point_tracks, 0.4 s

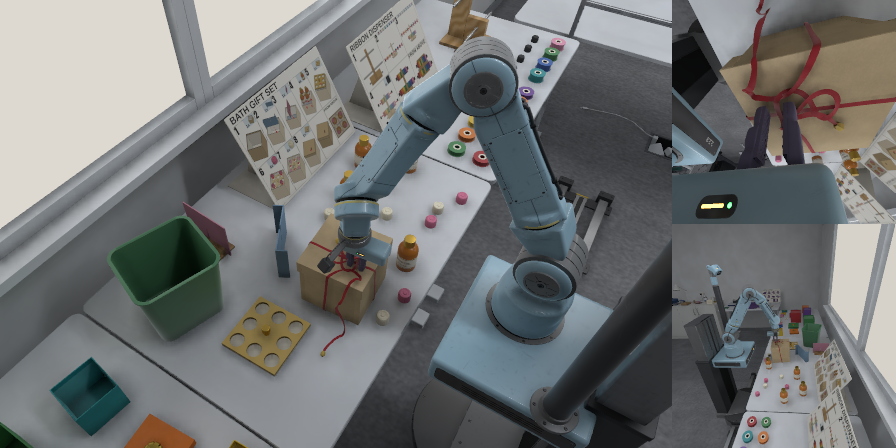R 37 83 1130, -1 64 76, -89 -36 29, 16. Base. Camera 1093, 1 -65 -76
0: (354.1, 226.0, 1.038)
1: (359.5, 264.0, 1.125)
2: (344.6, 257.8, 1.135)
base: (0.000, 0.000, 0.000)

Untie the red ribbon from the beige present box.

0: (354.1, 227.9, 1.043)
1: (359.5, 265.6, 1.129)
2: (344.7, 259.4, 1.140)
